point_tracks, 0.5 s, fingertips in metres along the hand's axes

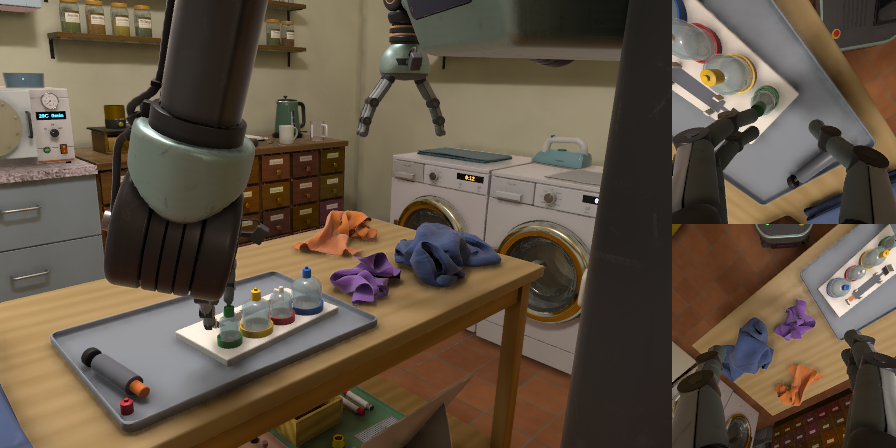R 121 -177 973, -2 96 27, -99 3 -17, 126, tips 0 -75 146, 12 74 147, -12 74 147. L -181 124 791, -1 95 32, -4 32 -95, 55, tips 0 37 145, 12 -36 143, -12 -36 146. Base. Camera 429, 2 -96 -27
0: (404.1, 59.2, 0.941)
1: (438.3, 127.2, 0.986)
2: (362.1, 127.1, 0.961)
3 thumb: (0.000, -0.075, 0.146)
4 index: (0.012, 0.074, 0.147)
5 middle: (-0.012, 0.074, 0.147)
10: (209.4, 230.2, 0.753)
11: (207.8, 317.8, 0.756)
12: (220.5, 294.5, 0.827)
13 thumb: (0.000, 0.037, 0.145)
14 index: (0.012, -0.036, 0.143)
15 middle: (-0.012, -0.036, 0.146)
base: (0.000, 0.000, 0.000)

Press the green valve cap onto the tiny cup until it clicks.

0: (402.2, 59.7, 0.944)
1: (436.6, 127.4, 0.988)
2: (360.5, 127.5, 0.963)
10: (200.3, 221.2, 0.739)
11: (199.4, 305.2, 0.754)
12: (209.4, 295.3, 0.789)
13 thumb: (0.000, 0.009, 0.138)
14 index: (0.012, -0.016, 0.143)
15 middle: (-0.012, -0.013, 0.142)
